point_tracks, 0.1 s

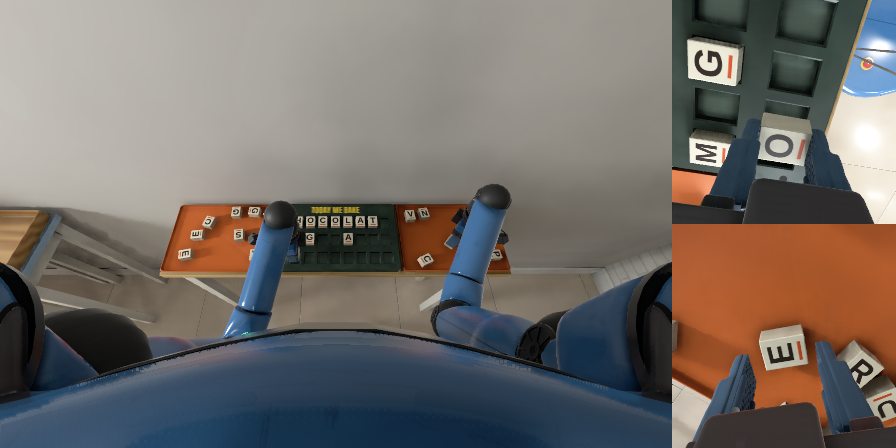R 390 42 847, 0 47 88, 64 -68 36, 50. L -130 87 809, 0 47 88, 0 88 -47, 37. Base. Head 0 62. Camera 821, 0 -47 -88
0: (472.3, 218.0, 0.741)
1: (449.9, 243.6, 0.835)
2: (460.1, 228.6, 0.860)
10: (286.9, 234.5, 0.703)
11: (292.3, 259.9, 0.795)
12: (293.7, 242.7, 0.822)
base: (0.000, 0.000, 0.000)
head: (-0.001, 1.082)

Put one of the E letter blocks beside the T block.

0: (471.1, 219.5, 0.748)
1: (448.9, 244.6, 0.842)
2: (459.2, 229.7, 0.867)
10: (287.3, 236.5, 0.713)
11: (293.0, 255.7, 0.814)
12: (293.5, 249.8, 0.824)
